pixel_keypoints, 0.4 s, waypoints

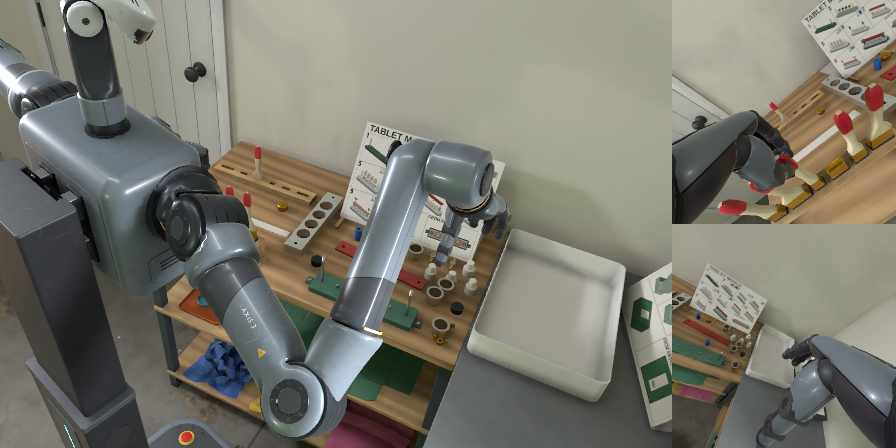R 203 27 940, -7 76 65, 66 -45 60, 96, tips 17 -13 122, 29 106 123, 6 107 125, -18 107 121. L -373 -123 1574, -4 75 67, -48 57 -67, 6, tips 16 -35 123, 24 -58 125, 6 -57 124, -14 -43 57. Base. Camera 1161, 7 -76 -65

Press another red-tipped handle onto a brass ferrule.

R641435498604550499643500499 L356371496359429498364425495t506461479i498522489m500518490r500500500
